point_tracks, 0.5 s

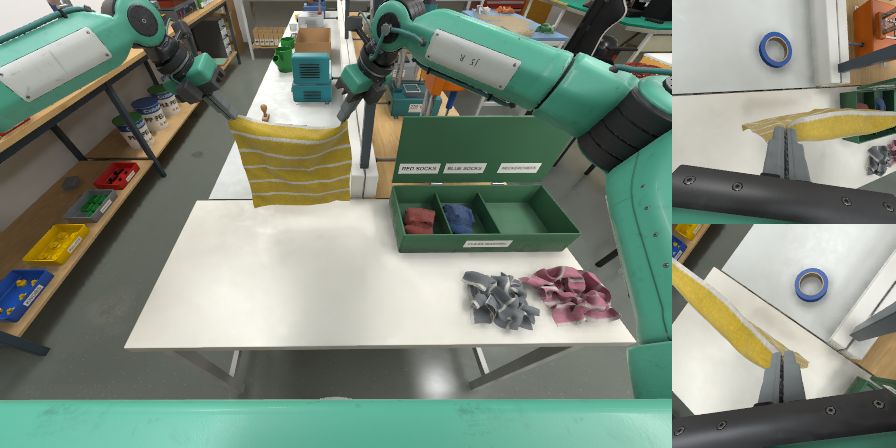R 19 -255 599, -41 37 83, 68 -48 55, 2. L -245 -255 595, 41 36 84, 90 -5 -42, 2. Base. Head 0 49. Camera 631, 0 -66 -75
0: (370.0, 69.0, 0.499)
1: (339.8, 114.9, 0.593)
2: (346.0, 112.6, 0.605)
10: (182.2, 67.9, 0.494)
11: (232.7, 111.6, 0.590)
12: (225.9, 113.8, 0.600)
base: (0.000, 0.000, 0.000)
head: (-0.001, 0.849)

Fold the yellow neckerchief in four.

0: (370.8, 66.9, 0.502)
1: (339.5, 112.2, 0.595)
2: (346.5, 109.8, 0.609)
10: (182.4, 65.5, 0.498)
11: (232.9, 108.7, 0.594)
12: (226.7, 110.7, 0.603)
